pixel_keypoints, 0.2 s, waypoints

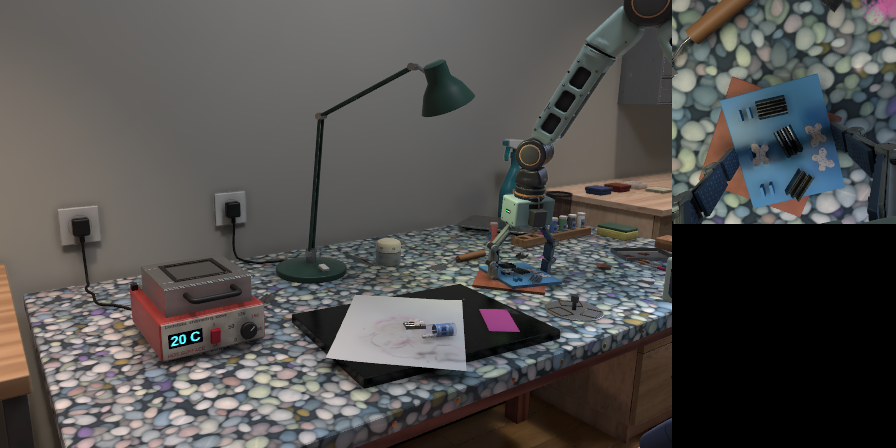R 420 113 1334, -2 95 31, 97 -6 25, 124. Base. Camera 1176, 0 -97 -22

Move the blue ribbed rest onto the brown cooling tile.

R687499500651578499710568502 B500500500
